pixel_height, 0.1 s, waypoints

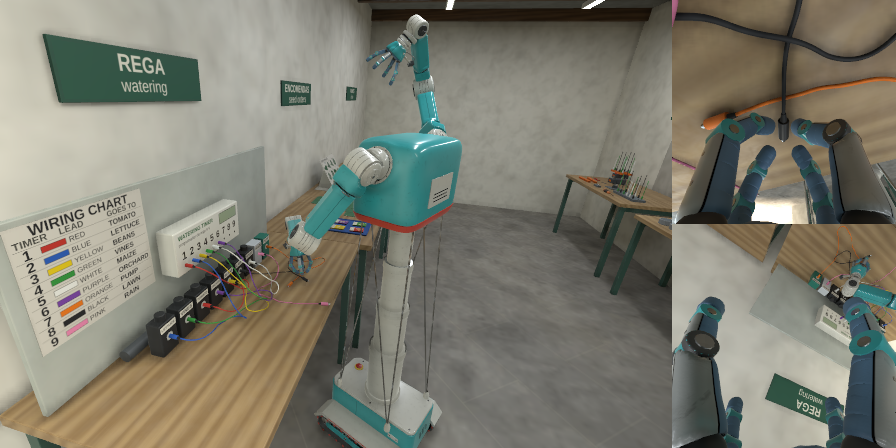R 182 -98 1557, -62 77 14, -40 -15 -90, 126, tips 0 -73 123, 72 0 123, 0 72 123, -72 0 123. L -115 734 1294, 19 97 -16, -2 17 99, 25, tips 0 18 123, 20 0 123, 0 -20 123, -20 0 123. Base. Camera 777, 2 36 93, 100 -5 0

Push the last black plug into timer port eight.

R379070874500500499500 L301275019501501500487t500492500i493500500m500506500r506500500 B500500500
